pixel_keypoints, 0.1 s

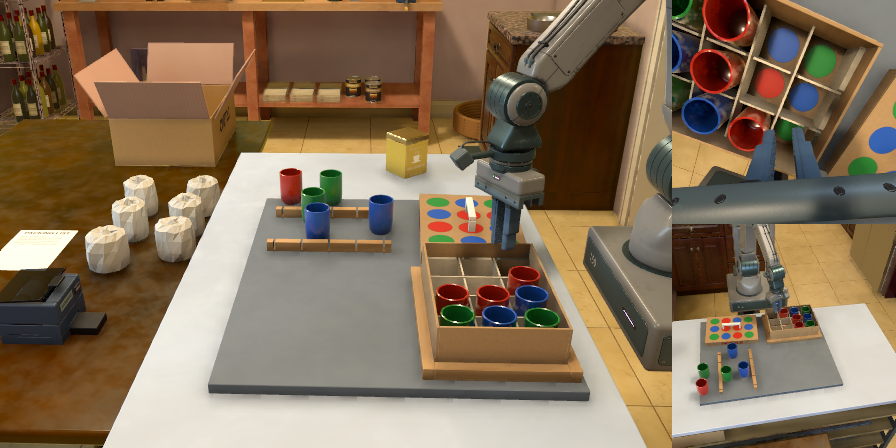R 266 24 1114, 1 92 39, -42 -35 84, 17. Base. Camera 632, 0 -90 -43

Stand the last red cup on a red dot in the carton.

R643397536642507533631494534 B500500500
